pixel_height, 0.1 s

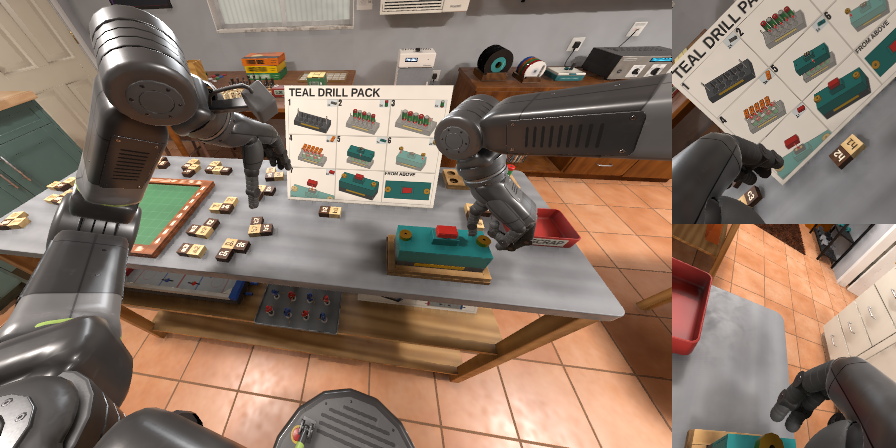R 282 346 279, 0 100 0, 84 0 -55, 35, tips 15 22 124, 24 72 125, 6 72 125, -10 40 66, -21 39 60. L -130 245 339, 0 100 -1, -31 -1 -95, 96, tips 15 12 123, 21 -106 124, 4 -106 125, -13 -107 122, -28 -104 102. Base. Head 18 40. Camera 412, -3 73 68, 100 4 0

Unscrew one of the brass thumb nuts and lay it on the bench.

R484238055500500500501t500499500i500500499m501500500l500499500 L270180167500500500500t500500500m500500500 B500500500
